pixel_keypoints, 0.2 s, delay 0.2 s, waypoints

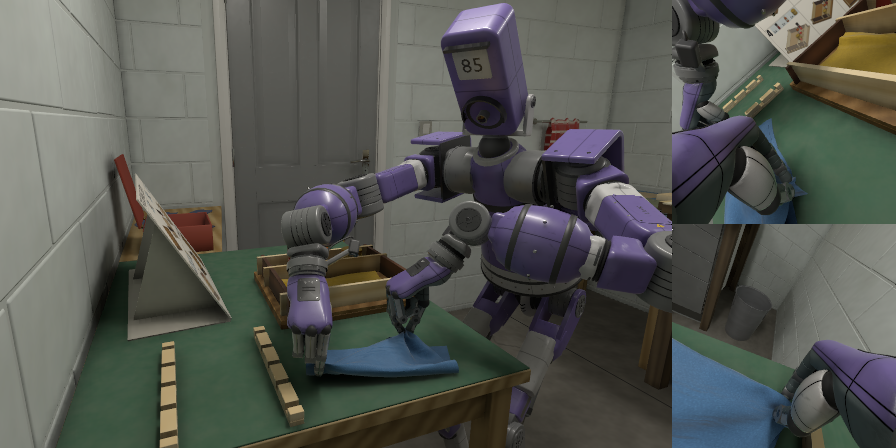R -28 220 645, -1 97 23, 7 23 -97, 0, tips 15 41 123, 17 54 124, 7 45 63, -10 43 56. L 127 189 759, 0 97 23, 99 -3 13, 0, tips 14 -40 123, 16 -55 124, 7 -45 63, -10 -43 56. Base. Camera 395, 1 -97 -23

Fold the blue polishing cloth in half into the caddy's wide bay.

R481602500481704500481714500t503522490i504479489m500500501r500499500 L573552485576646485565646486t504478490i504524488m500500501r500501501 B500500500
